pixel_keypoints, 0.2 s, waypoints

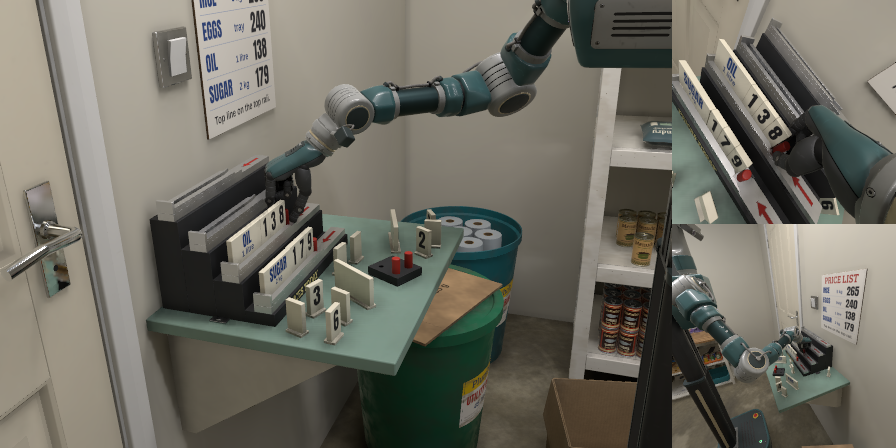R -92 -16 1198, -7 93 35, -99 -2 -13, 5, tips 16 33 124, 15 61 126, 7 45 63, -10 43 56, -22 42 51. Base. Camera 1331, -4 -93 -37

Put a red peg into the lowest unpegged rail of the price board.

R451391501458487501440486500t500492500i500508499m500497505r500499504l500499503 B500500500
